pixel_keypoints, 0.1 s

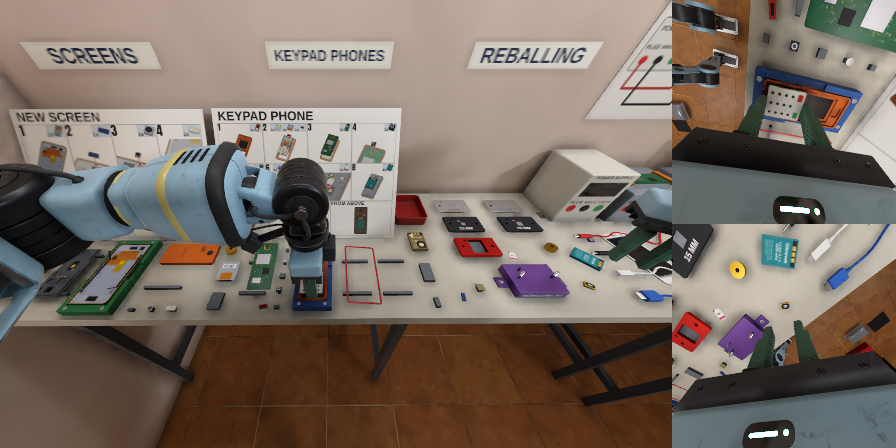R 529 60 401, 0 71 70, 87 34 -35, 28. L -46 109 440, 0 72 69, -1 -69 72, 47. Base. Head 0 44. Camera 1275, 0 -72 -70

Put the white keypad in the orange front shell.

L472523503478564500476604511 B500500500 E500500
